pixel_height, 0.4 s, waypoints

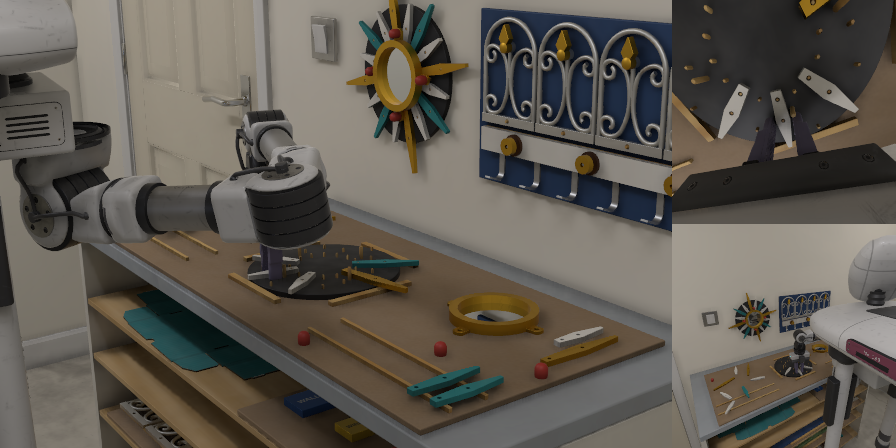R -118 539 1554, 0 100 0, 38 0 -93, 25. Base. Camera 569, -1 29 96, 100 3 0

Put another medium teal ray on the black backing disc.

R268254052500500500500 B500500500
